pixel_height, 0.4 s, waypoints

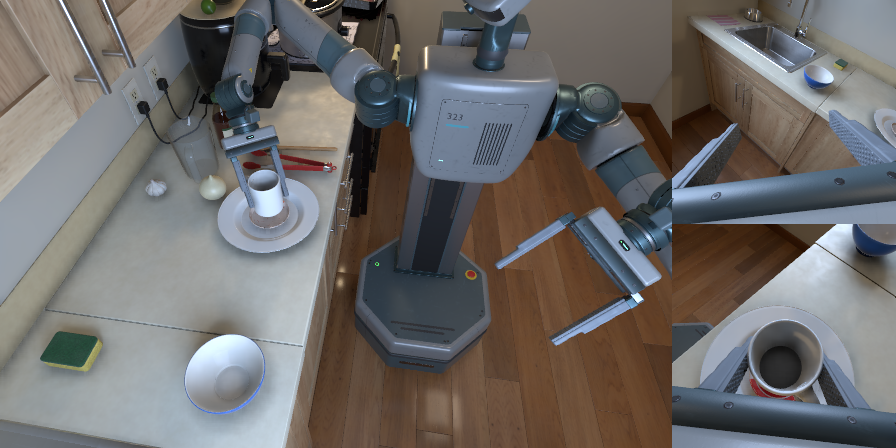R -186 724 705, 25 80 -55, -91 -1 -42, 79. L 299 575 324, -81 50 -31, -52 -36 77, 128. Camera 819, -2 76 65, 100 2 0

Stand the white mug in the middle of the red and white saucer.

R267197090501500500490 L529299243500500500500
